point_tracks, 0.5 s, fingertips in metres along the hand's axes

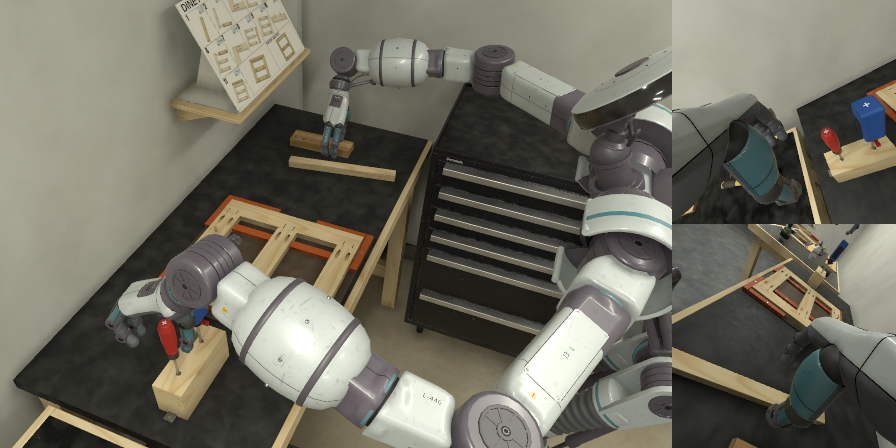R 1 -252 1867, -5 75 66, -31 61 -72, 73, tips 21 11 153, 30 104 155, 5 104 155. L -299 193 1008, -4 74 67, 97 19 -15, 70, tips 21 -12 153, 30 -103 155, 6 -103 154. Base. Camera 1154, 3 -75 -66
0: (337.2, 110.2, 1.788)
1: (339.9, 136.0, 1.900)
2: (330.7, 151.2, 1.833)
3 thumb: (0.021, 0.011, 0.153)
4 index: (0.030, 0.104, 0.155)
5 middle: (0.005, 0.104, 0.155)
10: (148.0, 289.5, 0.927)
11: (184.6, 342.1, 1.001)
12: (135.7, 330.5, 1.014)
13 thumb: (0.021, -0.012, 0.153)
14 index: (0.030, -0.103, 0.155)
15 middle: (0.006, -0.103, 0.154)
base: (0.000, 0.000, 0.000)

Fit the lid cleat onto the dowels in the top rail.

0: (336.2, 123.9, 1.814)
1: (338.1, 148.1, 1.928)
2: (332.3, 164.3, 1.860)
10: (148.2, 289.4, 0.927)
11: (184.9, 342.0, 1.001)
12: (135.8, 330.3, 1.015)
13 thumb: (0.021, -0.013, 0.153)
14 index: (0.030, -0.102, 0.155)
